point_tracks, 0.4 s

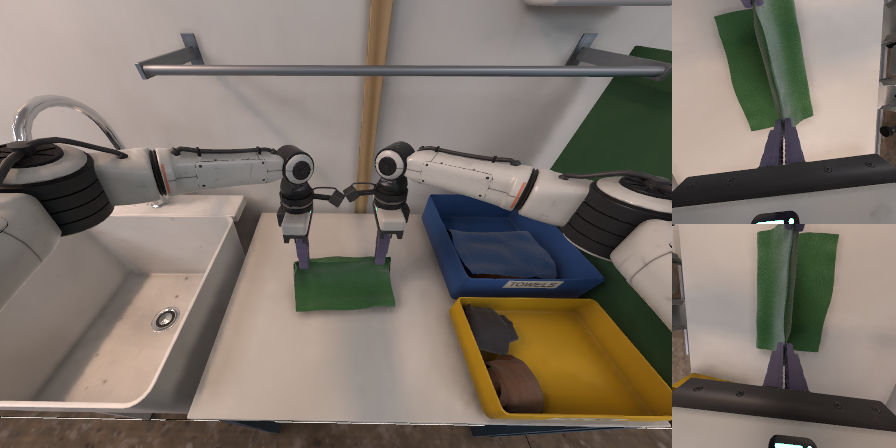R 113 88 579, 0 80 59, 2 -59 80, 4. L -80 97 573, 0 81 59, -2 59 -80, 5. Base. Head 0 45. Camera 1358, 0 -71 -71
0: (384.8, 219.2, 0.508)
1: (379.4, 260.5, 0.569)
2: (378.1, 253.7, 0.589)
10: (299.3, 223.1, 0.502)
11: (302.9, 264.4, 0.563)
12: (304.2, 257.4, 0.583)
base: (0.000, 0.000, 0.000)
head: (0.000, 0.787)

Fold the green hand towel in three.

0: (379.9, 218.6, 0.554)
1: (376.0, 257.6, 0.613)
2: (374.8, 251.6, 0.633)
10: (301.7, 221.9, 0.549)
11: (304.7, 261.1, 0.607)
12: (305.9, 254.8, 0.627)
head: (0.002, 0.787)
